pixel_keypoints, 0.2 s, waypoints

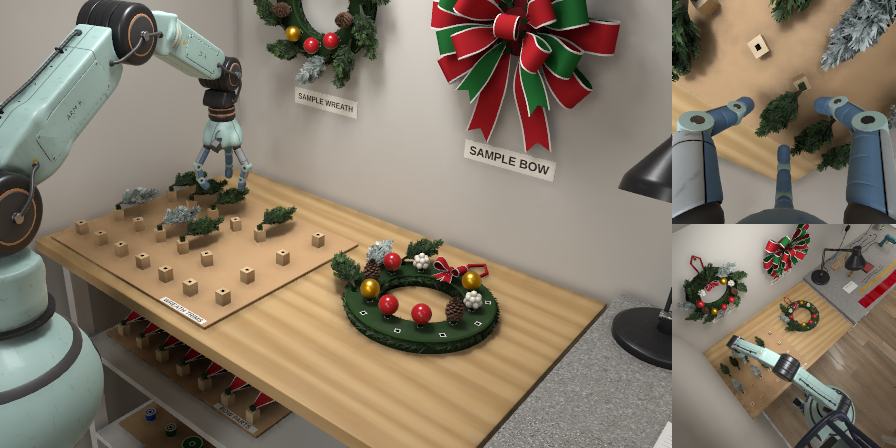R -258 -102 1561, -3 90 44, -86 -24 45, 77, tips 0 -46 147, 40 23 146, -41 23 147. Base. Camera 690, 3 -90 -43

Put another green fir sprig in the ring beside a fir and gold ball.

R387360500406440500373427500t500500500i500500500m500500500 B500509500
